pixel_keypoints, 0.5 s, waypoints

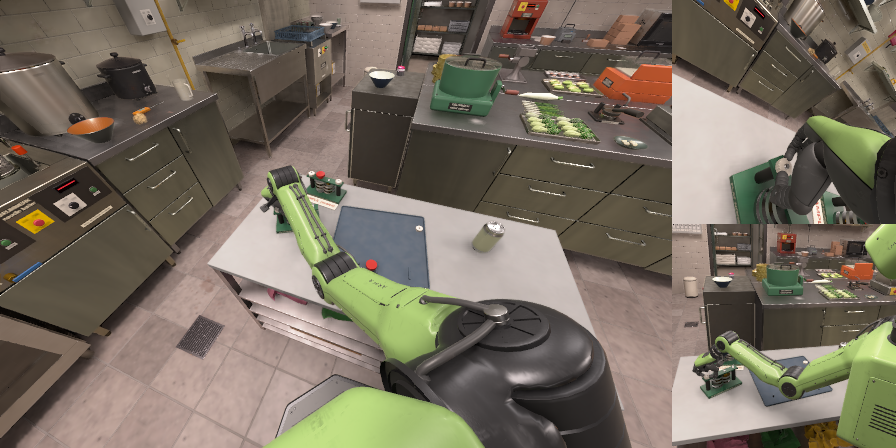R -199 -49 787, 12 55 83, -73 -51 45, 9, tips 18 30 106, 18 63 108, 6 44 68, -10 41 60. Head -28 49. Camera 633, 0 -66 -75

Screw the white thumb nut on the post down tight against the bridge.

R439437518443481501442476498t500514493i503485492m500501495r500502496
